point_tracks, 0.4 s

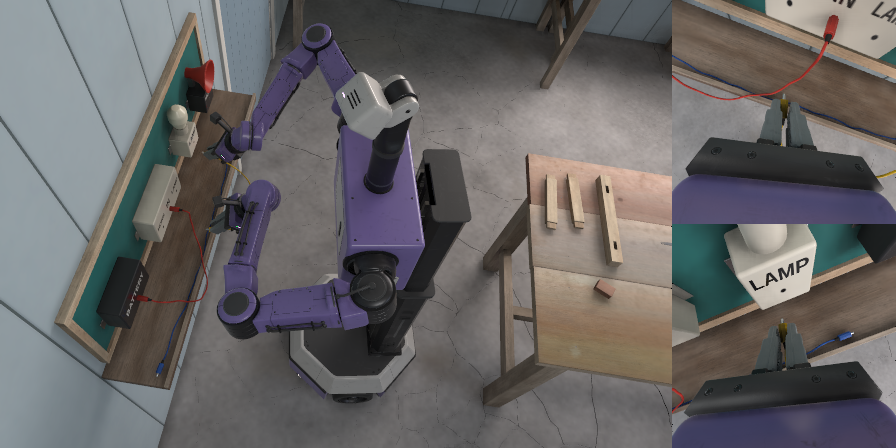R -379 -215 1577, -70 13 70, 35 -80 49, 12. L -337 7 1469, -72 38 58, -4 -86 50, 13. Base. Camera 1417, 8 -49 -87
0: (232.1, 142.5, 1.493)
1: (207.4, 155.7, 1.570)
2: (212.3, 147.9, 1.585)
10: (241.7, 208.8, 1.399)
11: (215.9, 220.5, 1.478)
12: (215.1, 230.6, 1.461)
base: (0.000, 0.000, 0.000)

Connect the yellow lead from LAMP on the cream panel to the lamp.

0: (234.5, 128.1, 1.493)
1: (209.0, 144.3, 1.564)
2: (211.0, 139.2, 1.574)
10: (222.2, 180.0, 1.396)
11: (199.5, 189.9, 1.481)
12: (197.3, 195.7, 1.471)
